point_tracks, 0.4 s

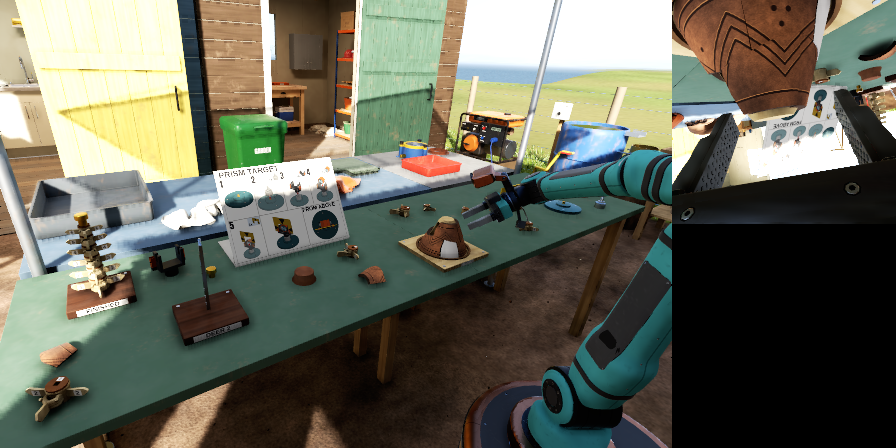R 433 -13 1200, -85 44 30, -11 42 -90, 76. Base. Camera 599, 3 -91 -41
0: (504.4, 202.3, 1.163)
1: (465.0, 213.3, 1.243)
2: (471.4, 225.2, 1.156)
base: (0.000, 0.000, 0.000)

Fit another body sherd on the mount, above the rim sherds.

0: (503.5, 182.5, 1.099)
1: (467.7, 200.1, 1.196)
2: (477.5, 218.5, 1.122)
